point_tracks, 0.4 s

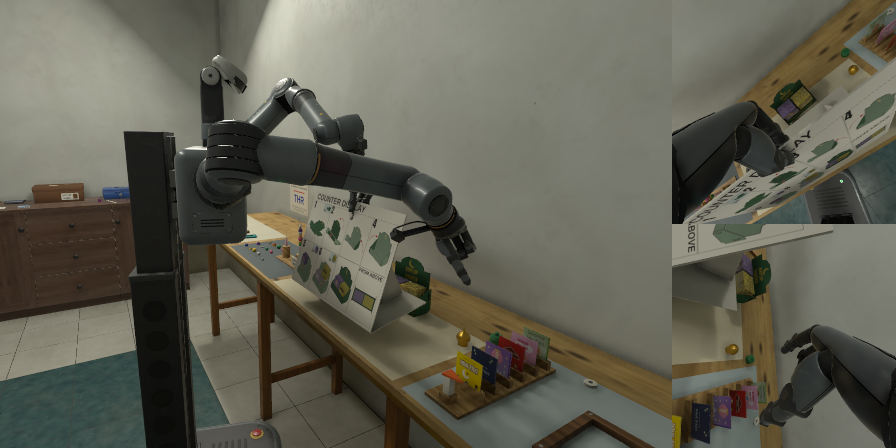R 280 98 862, 49 86 10, 26 -26 93, 60, tips 17 -6 123, 28 98 125, 6 44 75, -13 41 66. L 54 -44 1121, -37 93 -1, -77 -31 -55, 0, tips 17 -38 123, 24 -52 125, 6 -52 123, -13 -51 121. Base. Camera 518, 2 -98 -21
0: (437.6, 220.5, 0.850)
1: (464.2, 275.0, 0.825)
2: (462.7, 261.6, 0.900)
3: (0.017, -0.006, 0.123)
4: (0.028, 0.098, 0.125)
5: (0.006, 0.044, 0.075)
6: (-0.013, 0.041, 0.066)
10: (369.6, 168.1, 1.123)
11: (351.4, 206.2, 1.116)
12: (356.7, 208.6, 1.127)
13: (0.017, -0.038, 0.123)
14: (0.024, -0.052, 0.125)
15: (0.006, -0.052, 0.123)
16: (-0.013, -0.051, 0.121)
base: (0.000, 0.000, 0.000)

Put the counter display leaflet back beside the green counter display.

0: (437.4, 220.3, 0.850)
1: (464.0, 274.7, 0.825)
2: (462.5, 261.4, 0.900)
4: (0.028, 0.097, 0.126)
10: (369.6, 175.1, 1.127)
11: (351.6, 213.1, 1.119)
12: (356.8, 215.4, 1.130)
13: (0.021, -0.064, 0.111)
14: (0.023, -0.036, 0.118)
15: (0.006, -0.046, 0.119)
16: (-0.013, -0.049, 0.120)
